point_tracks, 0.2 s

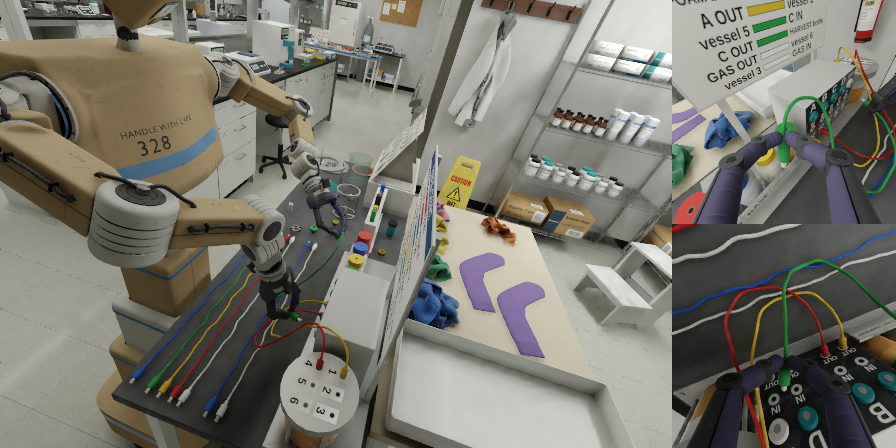R -118 216 775, 12 76 64, 61 -57 56, 2, tips 0 -9 146, 0 10 146. L 7 22 907, 44 85 -28, -85 29 -44, 1, tips 0 9 146, 0 -9 146. Base. Camera 752, 16 -81 -57
0: (275.3, 279.3, 0.698)
1: (284.0, 314.0, 0.768)
2: (290.2, 307.5, 0.781)
3: (0.000, -0.009, 0.146)
4: (0.000, 0.010, 0.146)
10: (319.5, 196.3, 0.941)
11: (334.3, 231.8, 0.903)
12: (340.5, 229.6, 0.912)
13: (0.000, 0.009, 0.146)
14: (0.000, -0.009, 0.146)
base: (0.000, 0.000, 0.000)

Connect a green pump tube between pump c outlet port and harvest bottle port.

0: (283.8, 287.5, 0.730)
1: (294.1, 317.9, 0.805)
2: (298.1, 311.4, 0.817)
3: (0.000, -0.003, 0.143)
4: (0.000, 0.000, 0.143)
10: (322.9, 209.4, 0.926)
11: (343.8, 241.6, 0.876)
12: (349.3, 239.1, 0.888)
13: (0.000, -0.002, 0.141)
14: (0.000, 0.008, 0.138)
